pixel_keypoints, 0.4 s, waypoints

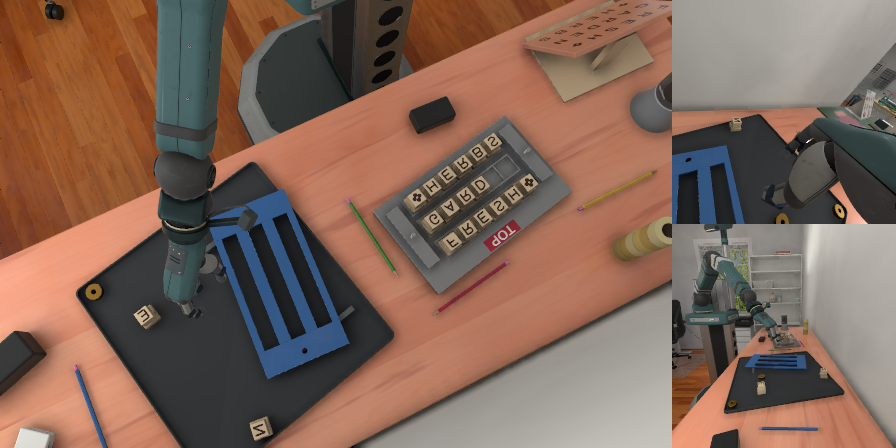R -201 110 927, 20 38 90, -49 84 -24, 29, tips 15 17 125, 15 77 126, 6 44 74. Base. Camera 1849, 0 -24 -97

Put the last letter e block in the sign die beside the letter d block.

R266583607317613584291644587t500500500m500500499 B500500500
